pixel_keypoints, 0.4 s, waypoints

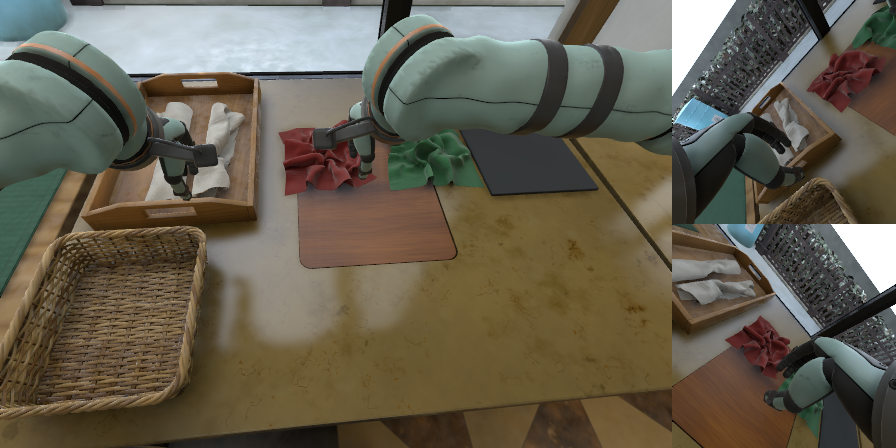R 33 -87 459, -4 58 81, -14 -81 57, 29, tips 13 18 104, 18 61 106, 3 60 105. L -192 -57 426, -5 58 81, 15 81 -57, 30, tips 13 -18 104, 18 -61 105, 4 -60 105. Base. Head -9 39. Camera 491, 4 -58 -81

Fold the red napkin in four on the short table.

R533285499526426497520385502t500500500i500500499m500500500 L312309499349457496353411502t500500500i500500500m500500500 B480439473
